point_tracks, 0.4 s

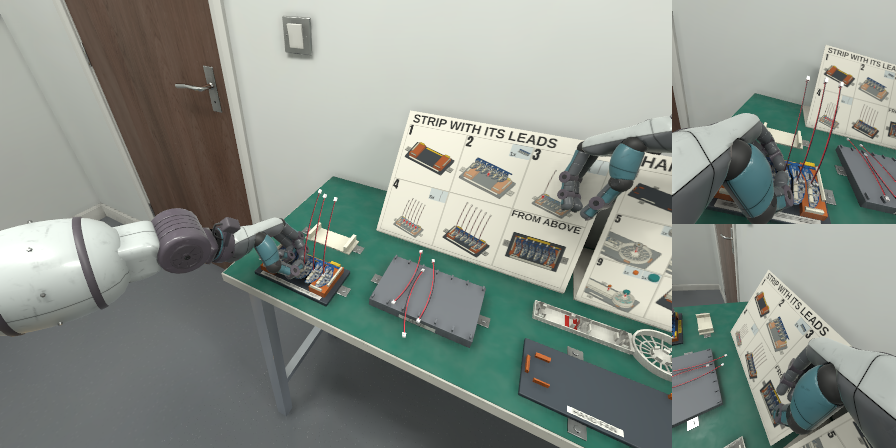R 438 -34 581, -22 88 41, -22 -46 86, 15, tips 21 40 153, 30 75 154, 6 75 154. L -68 86 688, 70 63 34, -16 60 -78, 0, tips 24 -47 133, 27 -69 135, 9 -54 93. Base. Camera 526, 0 -79 -61
0: (618.5, 137.3, 0.532)
1: (588.3, 207.9, 0.567)
2: (571.6, 200.1, 0.596)
3: (0.021, 0.040, 0.153)
4: (0.030, 0.075, 0.154)
5: (0.006, 0.075, 0.154)
10: (258.9, 228.4, 0.648)
11: (301.8, 267.1, 0.680)
12: (304.1, 260.5, 0.696)
13: (0.024, -0.047, 0.133)
14: (0.027, -0.069, 0.135)
15: (0.009, -0.054, 0.093)
base: (0.000, 0.000, 0.000)

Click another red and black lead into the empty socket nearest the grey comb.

0: (618.4, 137.5, 0.532)
1: (588.2, 208.0, 0.567)
2: (571.6, 200.2, 0.596)
3: (0.022, 0.040, 0.153)
4: (0.030, 0.076, 0.155)
5: (0.006, 0.075, 0.155)
10: (260.2, 232.2, 0.653)
11: (302.7, 270.4, 0.686)
12: (304.9, 263.7, 0.702)
13: (0.024, -0.049, 0.133)
14: (0.027, -0.065, 0.135)
15: (0.009, -0.055, 0.092)
